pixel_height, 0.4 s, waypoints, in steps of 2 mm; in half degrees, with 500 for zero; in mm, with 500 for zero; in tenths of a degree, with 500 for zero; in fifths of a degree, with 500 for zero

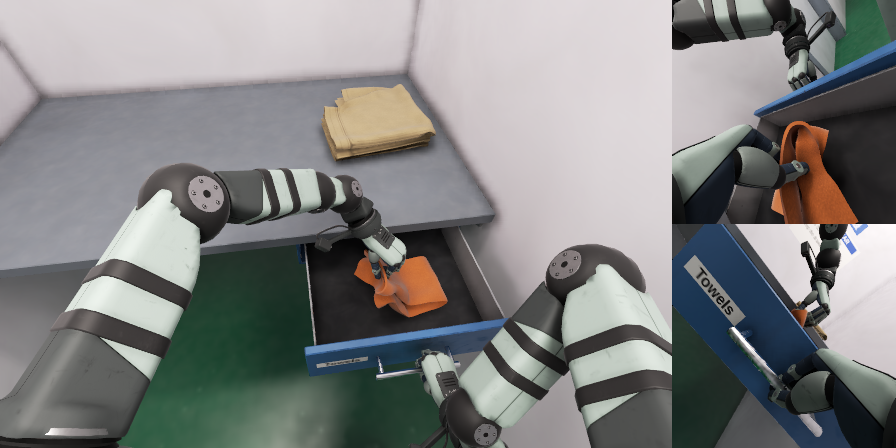R 165 662 206, -6 91 41, -14 -42 90, 0, tips 13 35 104, 17 42 105, 4 39 101, -11 41 102. L 102 583 374, 8 100 3, -85 5 52, 0, tips 25 -30 105, 15 -44 106, 4 -33 103, -10 -40 101. Base. Head 6 49. Camera 1374, 0 75 66, 100 0 0

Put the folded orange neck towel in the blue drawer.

R421367358500500500500t504527486i499482491m500495497r501498499 L370282383497497508500t490480493i501513495m500499500 B500500500
